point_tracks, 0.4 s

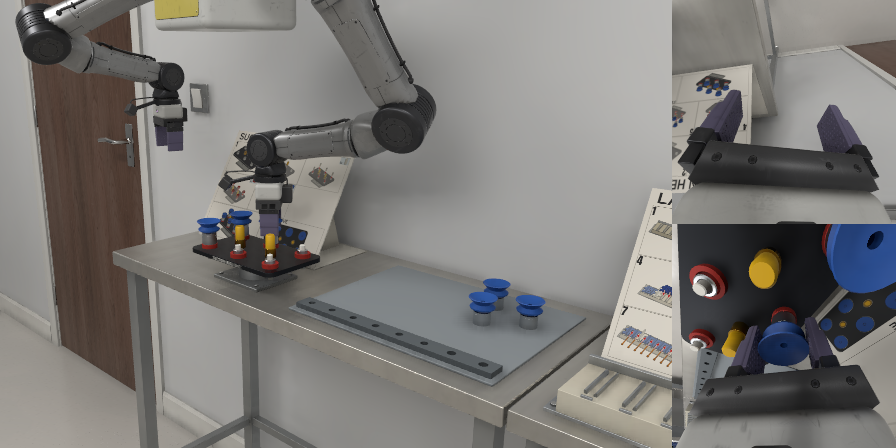R -142 6 1453, -1 96 26, 1 -26 96, 49. L -439 -212 1750, -1 97 26, -50 -23 83, 94. Base. Camera 489, 1 -97 -26
0: (268.8, 171.8, 1.422)
1: (268.2, 230.2, 1.420)
2: (271.5, 221.7, 1.487)
10: (165.8, 96.5, 1.719)
11: (162.2, 140.0, 1.798)
12: (175.0, 145.6, 1.703)
base: (0.000, 0.000, 0.000)

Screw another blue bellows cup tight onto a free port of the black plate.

0: (268.6, 171.3, 1.423)
1: (259.7, 228.0, 1.432)
2: (279.4, 222.7, 1.476)
10: (165.8, 96.5, 1.719)
11: (162.2, 139.9, 1.798)
12: (175.0, 145.6, 1.703)
